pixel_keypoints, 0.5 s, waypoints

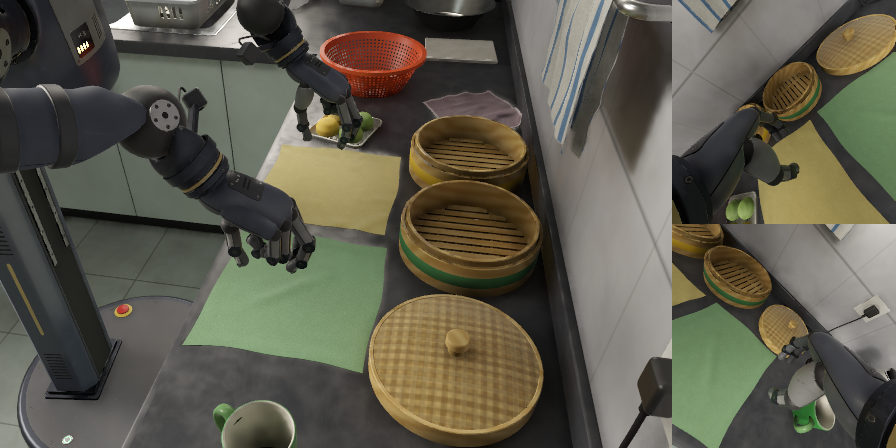R -85 42 707, -1 78 63, 100 3 -2, 46, tips 15 16 124, 24 77 125, 6 77 125, -10 40 66, -21 39 60. L -18 -147 954, 0 77 63, -96 -17 21, 45, tips 15 -17 124, 24 -77 125, 6 -77 125, -10 -40 66, -22 -39 59. Base. Camera 648, 0 -78 -63

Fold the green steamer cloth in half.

R433539621417634608461637609t500501500i500500499m500498500r500500500l501500499 L469406495455490497488502494t500499500i500500500m500501500r500499500l500500500 B500500500
